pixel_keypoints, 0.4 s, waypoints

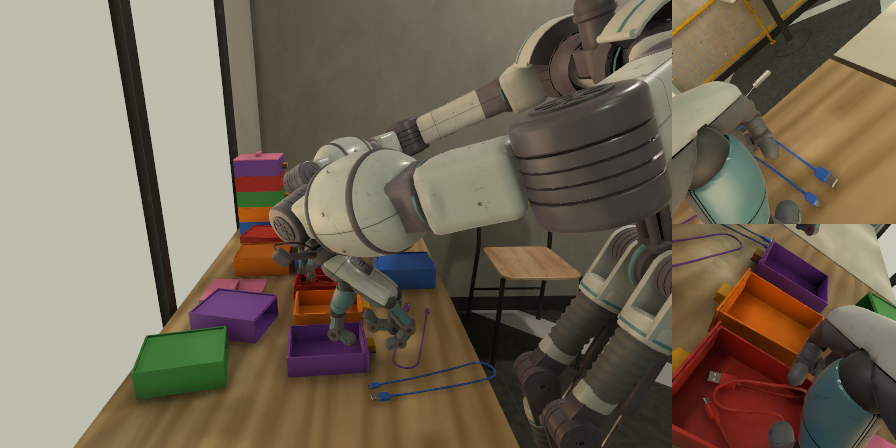R -59 129 1120, 4 95 31, -4 31 -95, 25, tips 24 27 134, 25 90 135, 9 54 93. L 58 208 754, 5 96 29, -96 -3 27, 29, tips 24 -24 133, 24 -93 135, 9 -54 93. Base. Camera 509, -3 -95 -31

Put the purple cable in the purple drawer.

R472479487475542491474554484t500497500i500502500m500501500 L553543634539626630567630631t500500500i500500501m500500500
